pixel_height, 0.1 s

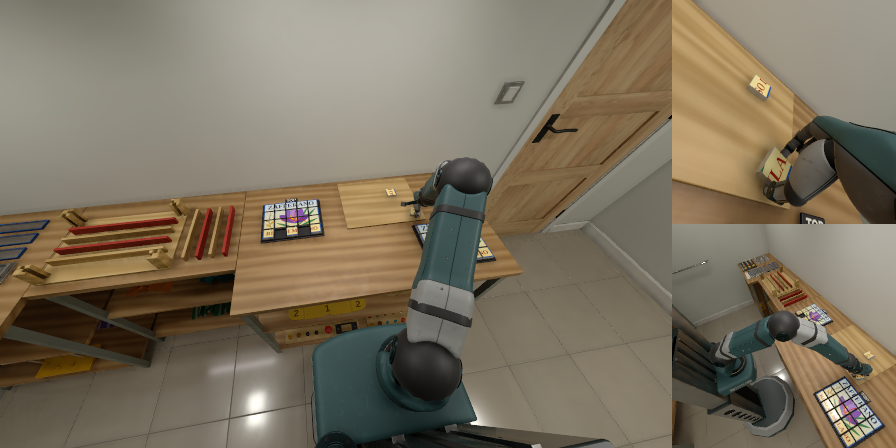R 360 769 698, 10 99 -1, 19 -1 98, 24, tips 14 19 124, 15 73 125, 7 43 68. Base. Head -8 51. Camera 796, 0 78 63, 100 0 0

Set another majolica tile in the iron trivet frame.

R415210027507531522485t502511498i501489498m500500497 B500500500 E500500
